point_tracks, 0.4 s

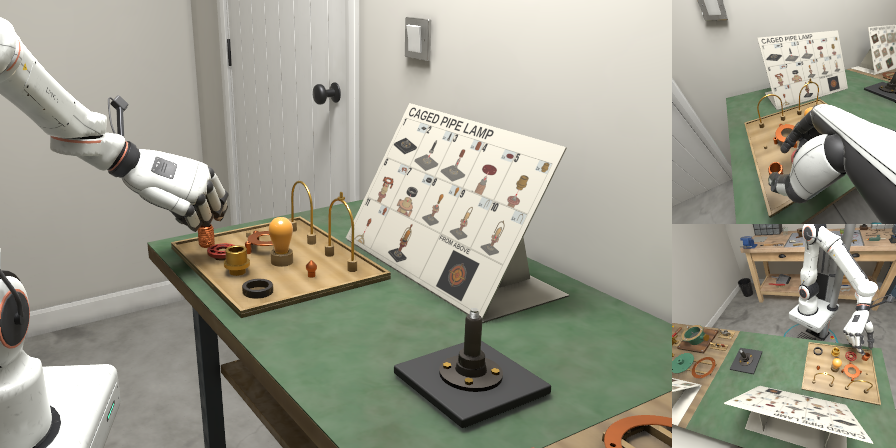R -260 -23 1426, 13 54 83, 98 6 -19, 25, tips 21 34 176, 21 99 178, 9 62 105, -14 57 94, -30 56 85. Camera 554, -1 -94 -35
0: (181.5, 174.1, 1.326)
1: (189.1, 210.6, 1.430)
2: (211.1, 211.9, 1.422)
3: (0.021, 0.034, 0.176)
4: (0.021, 0.099, 0.178)
5: (0.009, 0.062, 0.105)
6: (-0.014, 0.057, 0.094)
7: (-0.030, 0.056, 0.085)

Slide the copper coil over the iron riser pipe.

0: (184.1, 184.9, 1.343)
1: (191.5, 220.2, 1.447)
2: (213.3, 221.5, 1.439)
3: (0.021, 0.034, 0.177)
